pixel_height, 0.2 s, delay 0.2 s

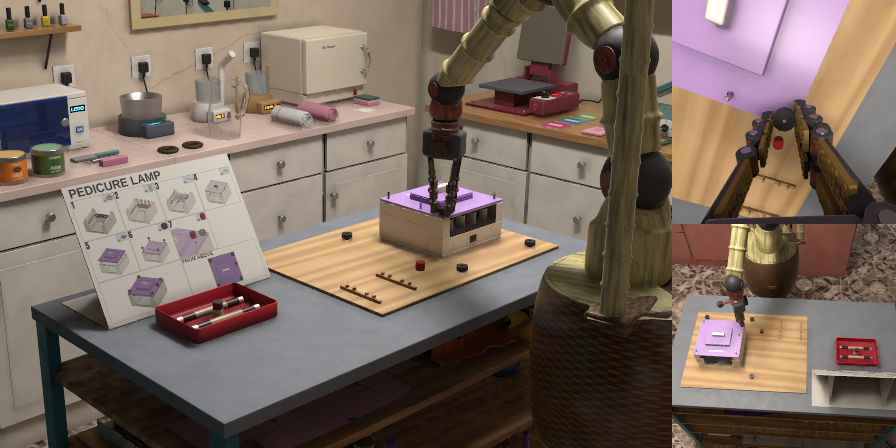R 248 706 2267, 0 100 1, 92 1 -40, 25. Base. Camera 844, 0 31 95, 100 0 0

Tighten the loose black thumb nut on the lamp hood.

R441204138500610501494 B500500500
